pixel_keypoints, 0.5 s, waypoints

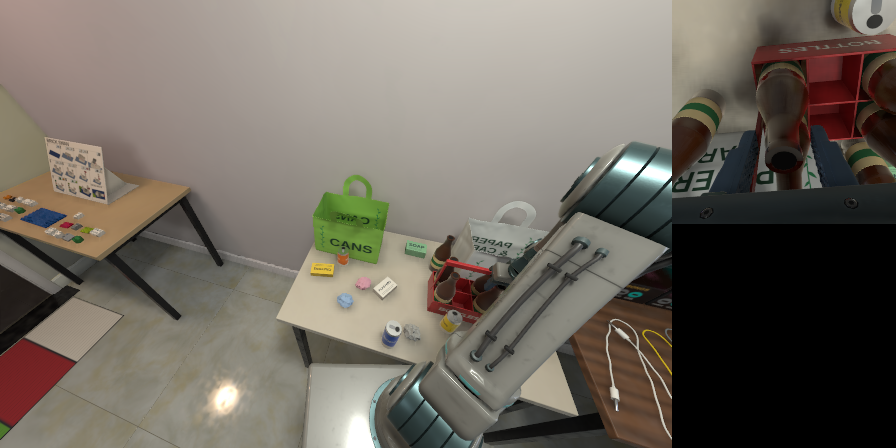R 501 201 707, 6 57 82, -95 -21 22, 45. Base. Head 1 44. Camera 1528, 0 -72 -69

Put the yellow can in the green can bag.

R685564410672595421648590413 B500500500
